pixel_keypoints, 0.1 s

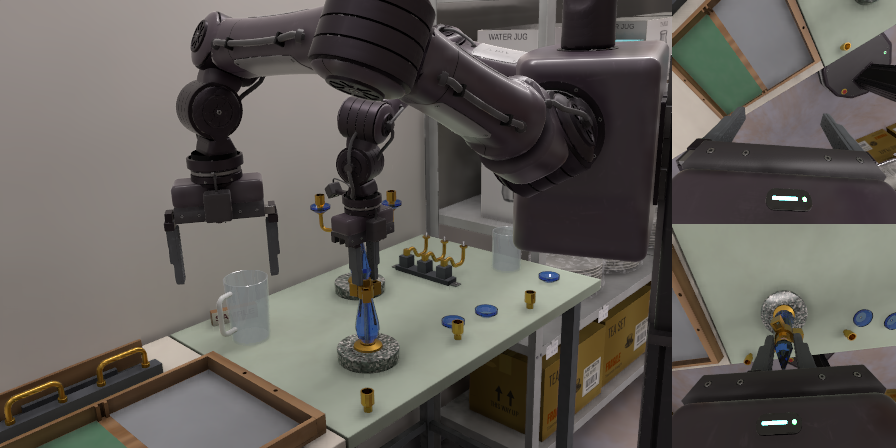R 53 93 1248, 5 95 30, 76 -24 61, 27. L -142 59 898, 6 95 30, 99 -9 10, 110. Base. Camera 638, -6 -95 -30

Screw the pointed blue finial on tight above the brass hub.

R525473497515573494539561500 L381432500441558500341573500 B500500500
